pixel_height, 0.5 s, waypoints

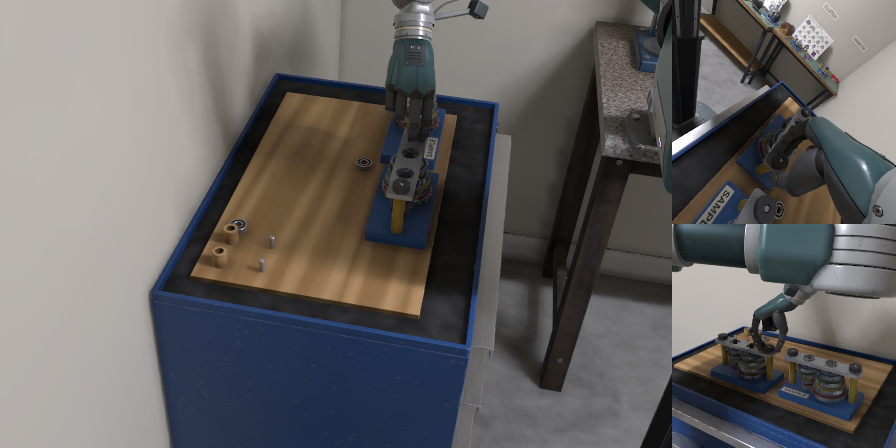R 155 709 1146, 0 100 -2, -3 -2 -100, 28, tips 15 25 124, 24 69 126, 6 68 126, -10 40 65, -21 39 58. Base. Camera 831, 2 62 78, 100 -3 0

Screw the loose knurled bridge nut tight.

R415125124500373499501t500500500i500500500m500500500r500500501l500500501 B500500500
